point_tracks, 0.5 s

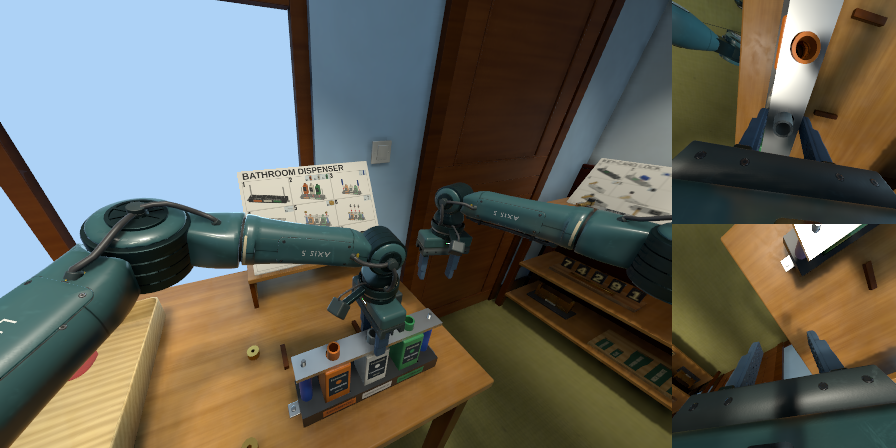R 260 129 586, 1 89 46, -100 3 -4, 63. L 73 226 448, 1 89 45, -37 -42 83, 44. Base. Camera 546, 0 -89 -46
0: (444.2, 232.3, 0.531)
1: (449.7, 271.5, 0.588)
2: (418.7, 272.7, 0.585)
10: (376.2, 290.9, 0.394)
11: (364.2, 323.5, 0.475)
12: (380.2, 350.3, 0.422)
base: (0.000, 0.000, 0.000)

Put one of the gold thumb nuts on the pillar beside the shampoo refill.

0: (444.3, 232.3, 0.531)
1: (449.9, 271.6, 0.588)
2: (418.8, 272.7, 0.585)
10: (376.1, 290.9, 0.394)
11: (362.8, 321.3, 0.480)
12: (381.9, 353.2, 0.417)
